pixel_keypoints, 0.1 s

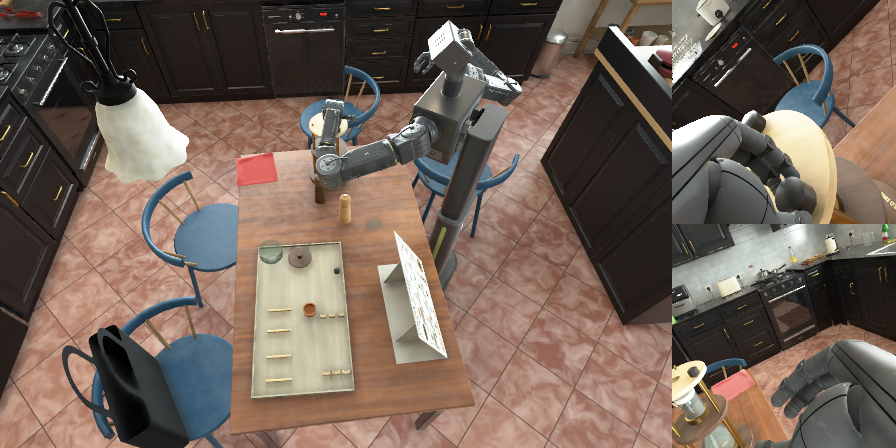R 381 -696 1810, -53 85 1, -79 -50 36, 27, tips 13 20 105, 18 59 106, 3 59 106, -11 60 102, -23 61 92. L 5 -409 1725, 0 59 80, 0 80 -59, 19, tips 13 -23 104, 20 -56 105, 5 -53 104, -8 -35 48, -18 -35 43. Base. Camera 1516, 0 -58 -81

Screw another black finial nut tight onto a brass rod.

R597236500t500500500r500499500l500500500 L500323500498360504501355497t501487496i499506498m500504498r499499499l500499499 B500500500
